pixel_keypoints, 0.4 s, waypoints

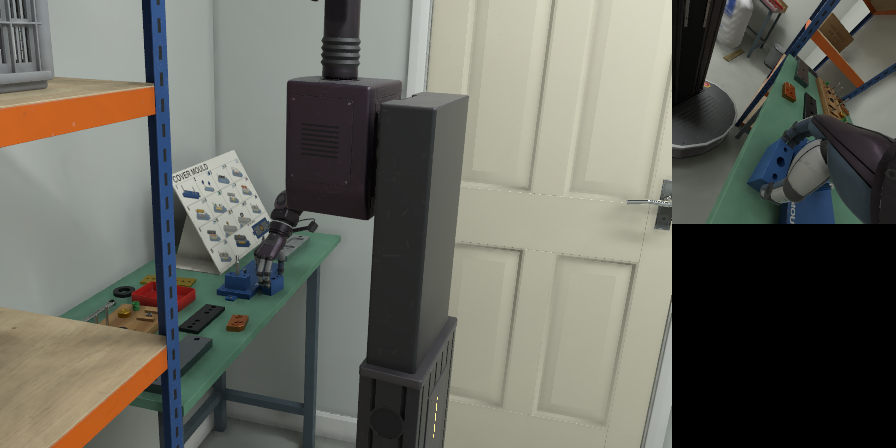R -164 142 1647, -4 96 29, -48 24 -85, 53, tips 13 6 104, 20 71 105, 6 71 105, -8 34 50, -18 33 45. Base. Camera 663, 4 -95 -30

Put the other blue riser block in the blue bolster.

R436499499443560495429570503t501521497i499490499m500488498r500501497l500501498 B500500500
